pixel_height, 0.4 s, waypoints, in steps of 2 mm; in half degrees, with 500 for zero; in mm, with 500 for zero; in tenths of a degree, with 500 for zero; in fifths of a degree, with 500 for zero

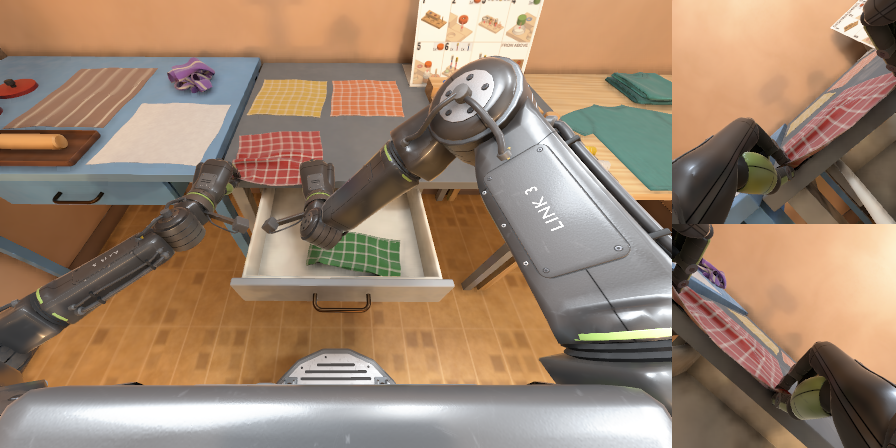R -57 454 465, 0 74 68, -16 -67 73, 0, tips 15 38 125, 17 52 126, 6 44 68, -10 41 61, -22 40 55. L -256 450 462, 1 73 68, -14 67 -73, 0, tips 15 -43 124, 16 -55 127, 6 -45 63, -10 -42 56, -22 -42 51. Base. Head 0 54. Camera 1304, 0 81 58, 100 0 0

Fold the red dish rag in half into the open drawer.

R313178426t501511496i502490497m500500501r500499501l500500501 L235178428500500500501t504469484i507535481m500500500r500499500l501501501 B501500500 E501500
